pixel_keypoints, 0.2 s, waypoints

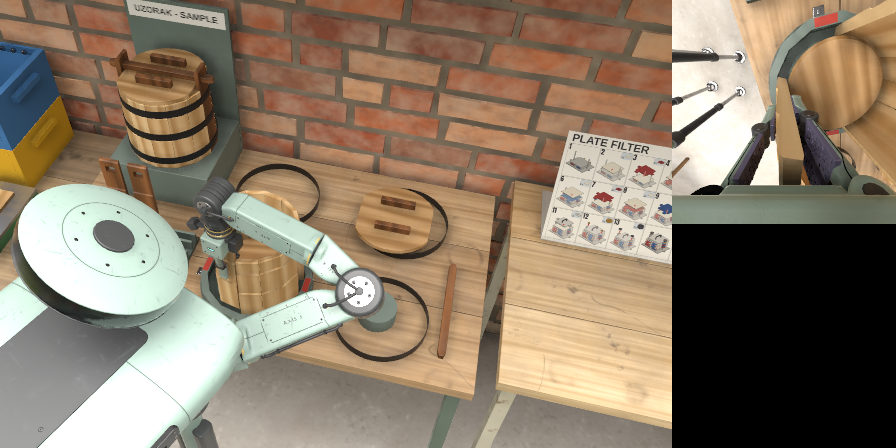R -258 105 1547, -3 65 76, 44 -68 59, 14. Base. Camera 1423, 3 -66 -75

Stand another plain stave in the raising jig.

R386524508390575510394567505 B500500500
